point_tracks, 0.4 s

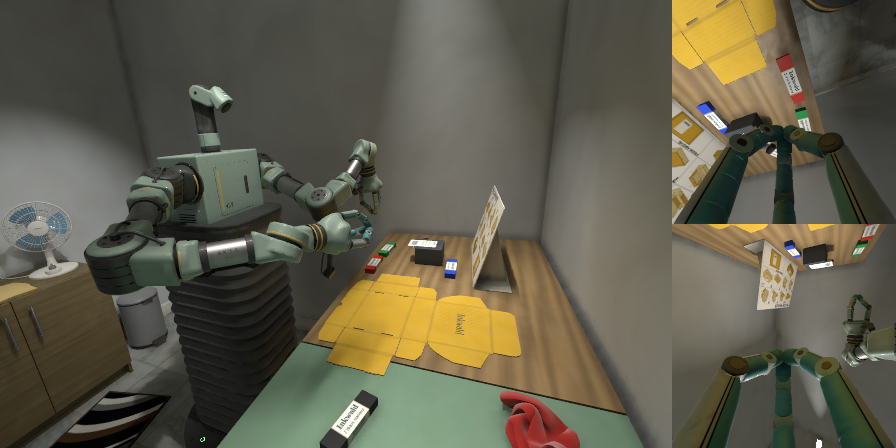R 73 11 767, 74 -11 66, -56 -65 51, 0, tips 0 -8 146, 6 3 146, -7 3 146. L 151 -54 1238, 20 89 41, -95 8 30, 0, tips 0 8 147, 6 -4 147, -7 -4 147. Base. Camera 561, -7 -96 -28
0: (328.1, 234.0, 0.688)
1: (367.3, 230.0, 0.762)
2: (362.3, 224.7, 0.772)
3: (0.000, -0.008, 0.146)
4: (0.006, 0.003, 0.146)
5: (-0.007, 0.003, 0.146)
10: (368.3, 181.0, 1.189)
11: (370.6, 209.8, 1.241)
12: (375.6, 209.3, 1.235)
13: (0.000, 0.008, 0.147)
14: (0.006, -0.004, 0.147)
15: (-0.007, -0.004, 0.147)
base: (0.000, 0.000, 0.000)

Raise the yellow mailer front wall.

0: (350.3, 239.5, 0.682)
1: (401.2, 234.6, 0.708)
2: (397.7, 227.8, 0.720)
3: (0.000, -0.005, 0.145)
4: (0.002, 0.000, 0.144)
5: (-0.002, 0.000, 0.144)
10: (368.3, 181.0, 1.189)
11: (370.6, 209.7, 1.241)
12: (375.6, 209.3, 1.235)
13: (0.000, 0.004, 0.145)
14: (0.000, -0.002, 0.145)
15: (-0.002, -0.001, 0.144)
